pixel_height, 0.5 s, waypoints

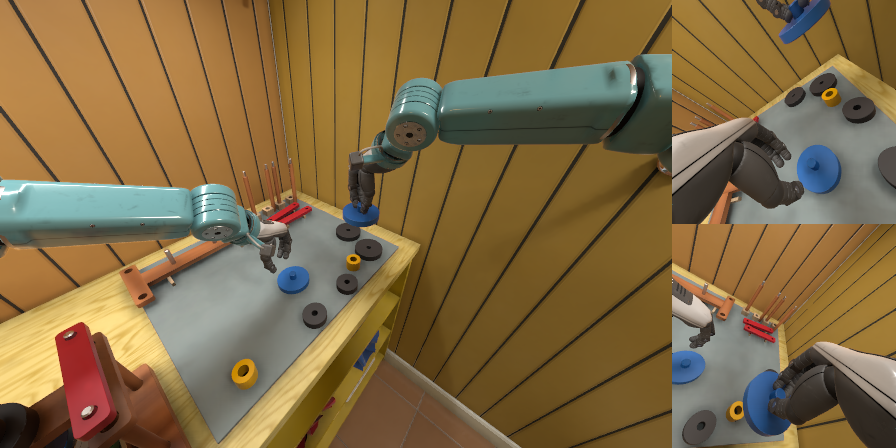R 54 253 422, 0 100 1, -35 -1 94, 11, tips 15 32 124, 22 58 125, 4 57 125. L -137 382 379, 0 100 0, -32 0 -95, 32, tips 15 -23 124, 21 -71 125, 4 -70 125. Base. Head -8 36. Camera 477, 0 59 81, 100 0 0

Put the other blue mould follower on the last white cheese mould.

R396174312499500500489t501508498i499494498m500498499 L290261081501501500498t500499500i500502500m500500500 B500500500
